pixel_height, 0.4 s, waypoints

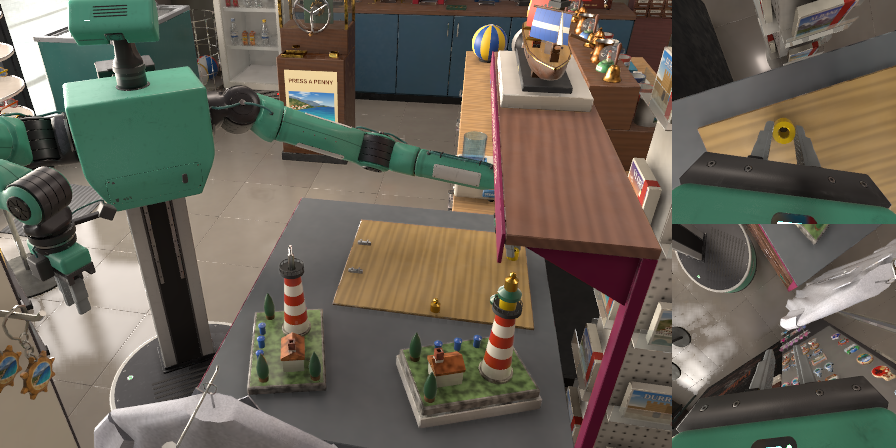R -457 617 749, 1 100 0, 80 -1 -61, 28. L 481 917 1310, 17 98 -14, -64 0 -77, 30. Base. Camera 954, -1 53 85, 100 2 0

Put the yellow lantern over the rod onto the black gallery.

R076301337 L504237088500500500490 B500500500
